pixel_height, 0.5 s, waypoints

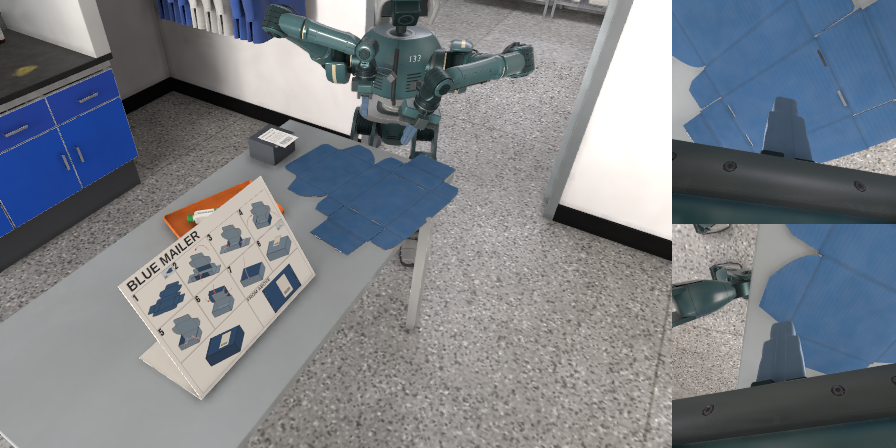R 93 803 1488, 0 100 0, -10 0 -99, 0. L 205 788 1290, -33 94 13, 94 32 6, 0. Base. Camera 964, 0 66 76, 100 0 0

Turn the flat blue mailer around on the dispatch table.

R364111162500500500501 L425149155481527464500
